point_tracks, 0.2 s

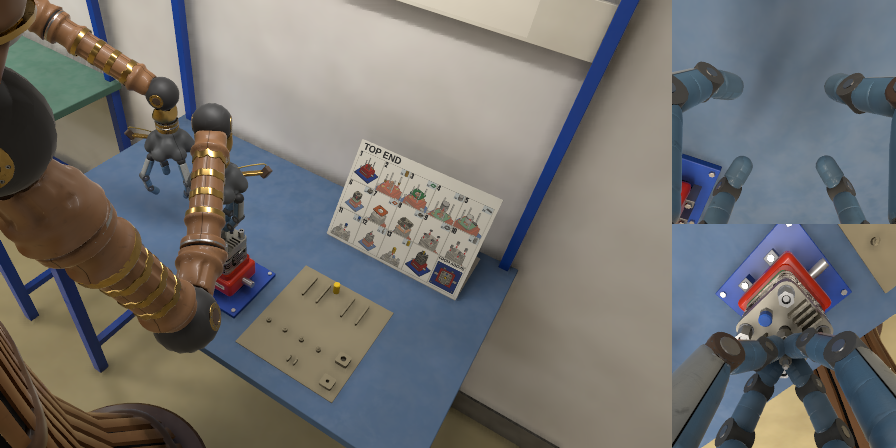R -275 -3 1255, -8 71 70, -51 57 -65, 4, tips 0 -11 179, 13 0 179, 0 13 178, -12 0 178. L -459 -123 1498, -9 72 69, -63 -58 52, 101, tips 0 60 179, 61 0 179, 0 -60 179, -60 0 179. Base. Camera 1108, 9 -71 -69
0: (217.1, 183.7, 1.172)
1: (224.0, 219.1, 1.263)
2: (217.5, 224.9, 1.247)
3: (0.000, -0.011, 0.179)
4: (0.013, 0.000, 0.179)
5: (0.000, 0.013, 0.178)
6: (-0.012, 0.000, 0.178)
10: (169.7, 146.0, 1.415)
11: (165.4, 169.1, 1.529)
12: (185.1, 191.8, 1.467)
13: (0.000, 0.060, 0.179)
14: (0.061, 0.000, 0.179)
15: (0.000, -0.060, 0.179)
16: (-0.060, 0.000, 0.179)
base: (0.000, 0.000, 0.000)

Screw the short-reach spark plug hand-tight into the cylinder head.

0: (217.4, 184.8, 1.174)
1: (223.7, 220.6, 1.264)
2: (218.4, 225.3, 1.251)
3: (0.000, -0.003, 0.175)
4: (0.002, 0.000, 0.173)
5: (0.001, 0.003, 0.173)
6: (-0.001, 0.001, 0.172)
10: (169.7, 146.0, 1.415)
11: (165.4, 169.1, 1.529)
12: (185.1, 191.8, 1.466)
14: (0.062, 0.000, 0.179)
